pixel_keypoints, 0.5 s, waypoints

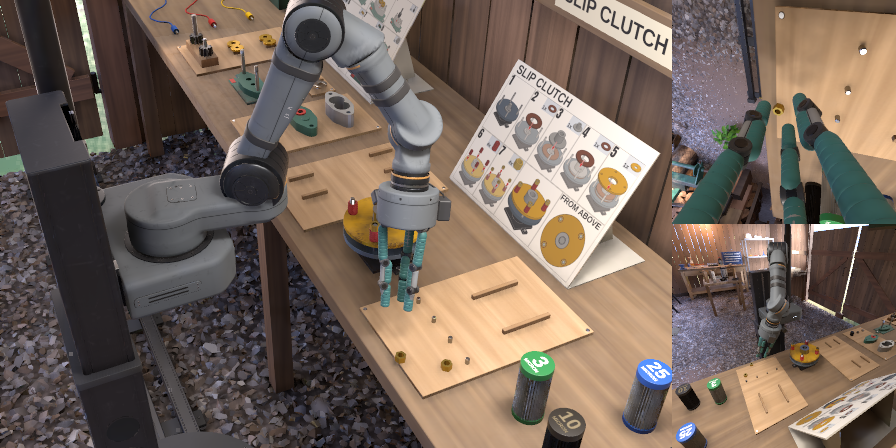R 108 128 1394, -6 95 30, 32 -27 91, 31. Base. Camera 1027, -1 -80 -60

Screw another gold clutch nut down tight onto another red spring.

R573549488571658483563642485
